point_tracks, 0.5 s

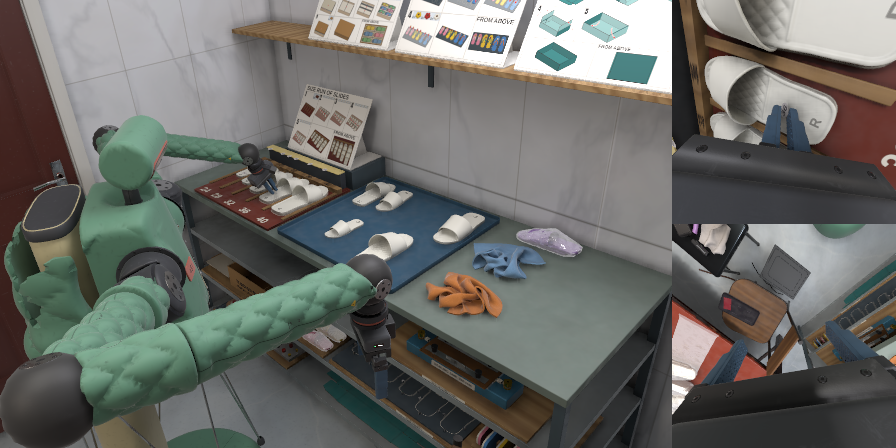R 68 276 1070, 7 87 49, -23 -46 86, 110. L -260 -141 2326, 39 62 68, -63 72 -30, 10. Base. Camera 1043, -8 -87 -49
0: (368.0, 318.7, 1.011)
1: (381.1, 393.0, 1.014)
2: (361.6, 346.1, 1.125)
10: (258.0, 169.0, 2.243)
11: (269.6, 191.4, 2.321)
12: (274.4, 186.3, 2.330)
base: (0.000, 0.000, 0.000)

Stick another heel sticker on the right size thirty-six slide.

0: (368.0, 318.4, 1.011)
1: (381.1, 392.7, 1.014)
2: (361.6, 345.8, 1.126)
10: (265.6, 165.1, 2.262)
11: (267.9, 192.7, 2.316)
12: (273.6, 189.8, 2.333)
base: (0.000, 0.000, 0.001)
